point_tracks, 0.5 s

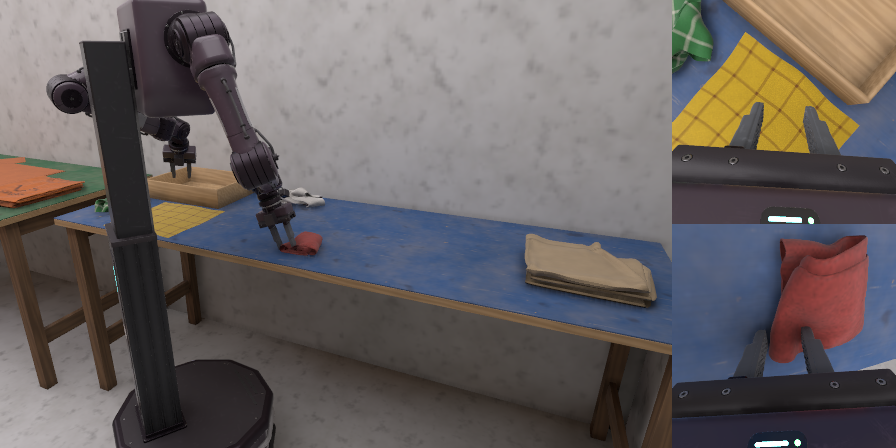R -155 62 1431, 33 92 21, 88 -22 -41, 36. L -579 -187 1714, -17 68 72, 97 1 23, 43. Base. Camera 576, 0 -94 -35
0: (271.8, 207.4, 1.406)
1: (278.1, 244.6, 1.443)
2: (293.1, 241.1, 1.420)
10: (178.3, 147.8, 1.628)
11: (189.5, 173.5, 1.721)
12: (171.8, 172.9, 1.707)
base: (0.000, 0.000, 0.000)

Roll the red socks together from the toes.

0: (273.3, 208.4, 1.406)
1: (283.0, 245.3, 1.438)
2: (295.6, 241.1, 1.417)
10: (178.6, 147.8, 1.628)
11: (189.7, 173.5, 1.721)
12: (172.1, 172.9, 1.707)
